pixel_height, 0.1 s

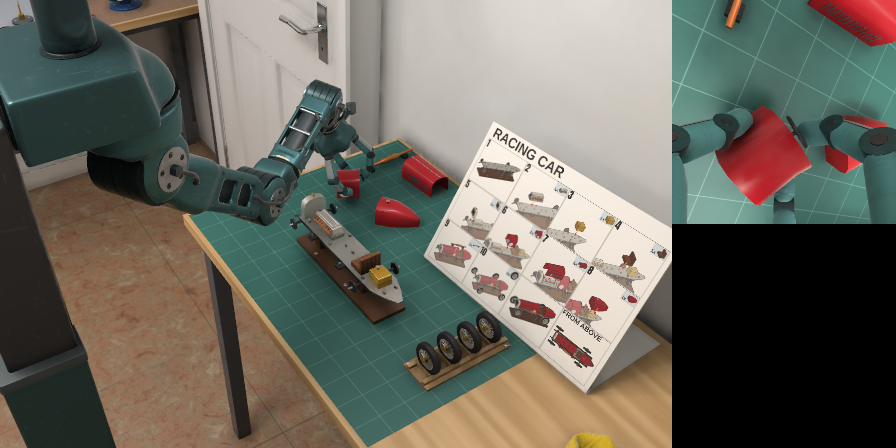R 29 939 1343, 42 91 -1, 45 -21 -87, 48, tips 0 -37 153, 18 10 148, -35 20 153. Base. Camera 997, -1 62 78, 100 2 0

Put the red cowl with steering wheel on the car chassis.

R355170074500501500485t500517495i495497498m522487493 B500500500
